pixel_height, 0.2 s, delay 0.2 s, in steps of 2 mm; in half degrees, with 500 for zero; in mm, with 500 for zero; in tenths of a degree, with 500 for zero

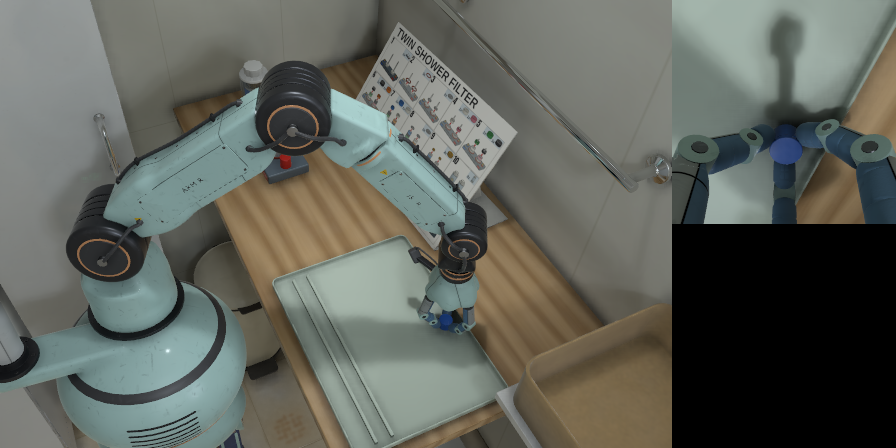R 212 1074 712, 1 100 0, 97 -1 24, 20, tips 0 -17 146, 17 10 146, -15 9 146. Base. Camera 1950, 1 75 66, 100 -1 0

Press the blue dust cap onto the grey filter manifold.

R429296450500499500485t500506498i494496497m507496497 B500500500
